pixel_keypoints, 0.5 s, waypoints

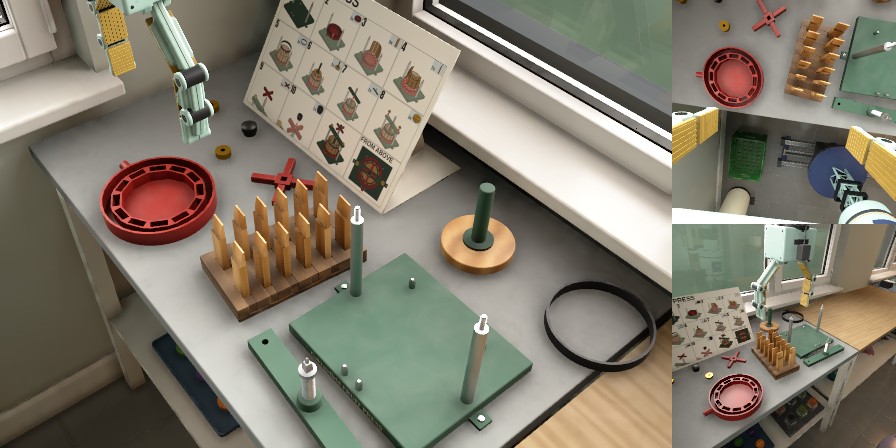R -228 -155 973, 1 71 71, 63 55 -55, 176. Base. Camera 906, -1 -71 -71

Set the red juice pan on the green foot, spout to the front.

B501523500
